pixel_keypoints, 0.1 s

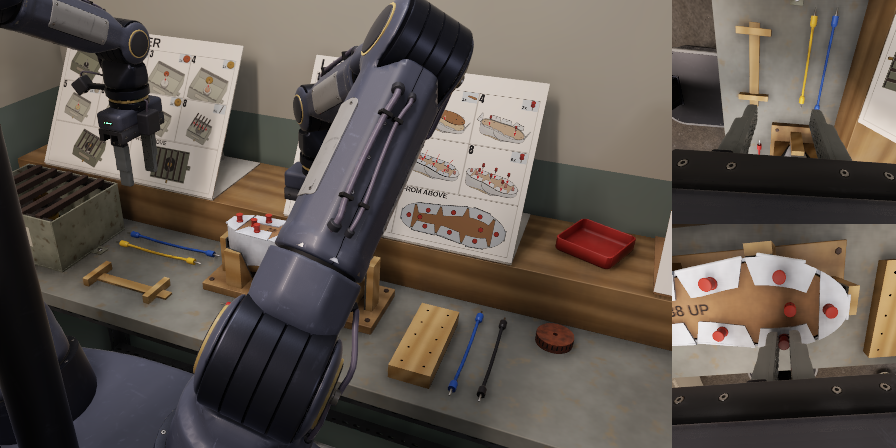R -21 26 1084, -1 88 48, 92 20 -34, 11. L -339 -91 1165, -1 88 48, 40 -44 81, 54. Base. Camera 689, 1 -87 -49

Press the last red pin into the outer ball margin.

R486423501481522499492526502 L294321500 B500500500
